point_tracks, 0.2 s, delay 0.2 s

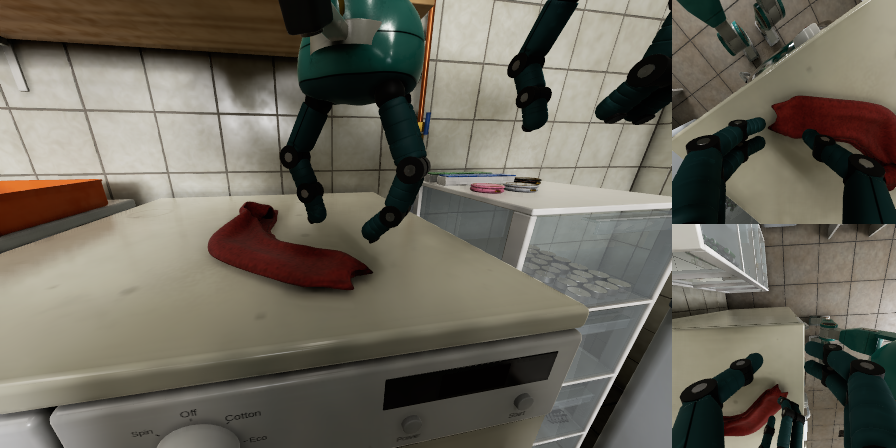R 191 -94 177, 0 95 31, 17 30 -94, 45, tips 0 -32 146, 12 31 147, -12 30 146. L 9 -10 195, -5 94 33, -89 -19 41, 40, tips 0 29 145, 12 -28 147, -12 -28 146. Base. Head -10 18. Camera 119, 0 -95 -31
0: (638.7, -108.5, 0.141)
1: (535.1, 111.3, 0.208)
2: (635.0, 94.6, 0.147)
3: (0.000, -0.032, 0.146)
4: (0.012, 0.031, 0.147)
5: (-0.012, 0.030, 0.146)
10: (356.1, 45.9, 0.156)
11: (315.5, 205.9, 0.208)
12: (378.3, 217.7, 0.183)
13: (0.000, 0.029, 0.145)
14: (0.012, -0.028, 0.147)
15: (-0.012, -0.028, 0.146)
base: (0.000, 0.000, 0.000)
head: (-0.173, 0.313)

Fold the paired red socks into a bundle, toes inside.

0: (638.7, -108.6, 0.141)
1: (535.2, 111.3, 0.208)
2: (635.0, 94.6, 0.147)
4: (0.012, 0.030, 0.147)
10: (355.2, 61.1, 0.158)
11: (315.3, 215.6, 0.210)
12: (377.1, 228.5, 0.185)
